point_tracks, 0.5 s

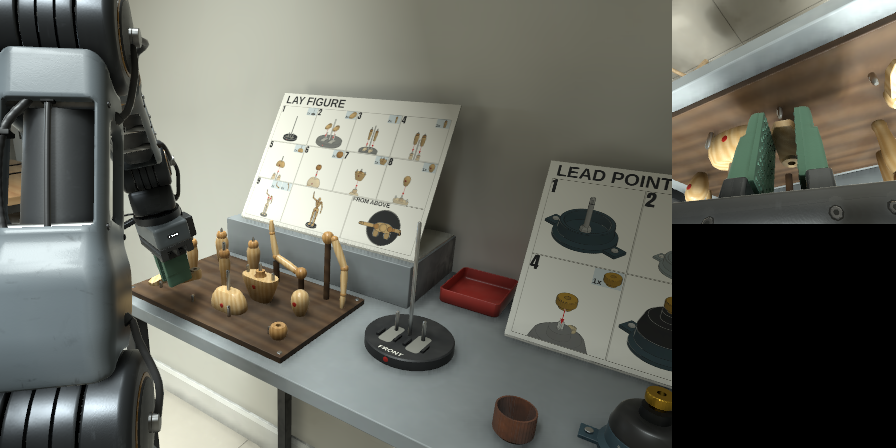R -269 82 795, 11 90 43, -65 -26 72, 19. Base. Camera 387, 3 -95 -31
0: (154.6, 206.8, 0.744)
1: (179.1, 276.2, 0.781)
2: (169.7, 268.5, 0.809)
base: (0.000, 0.000, 0.000)

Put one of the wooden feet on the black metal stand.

0: (211.4, 180.8, 0.696)
1: (231.5, 253.9, 0.741)
2: (224.5, 250.3, 0.755)
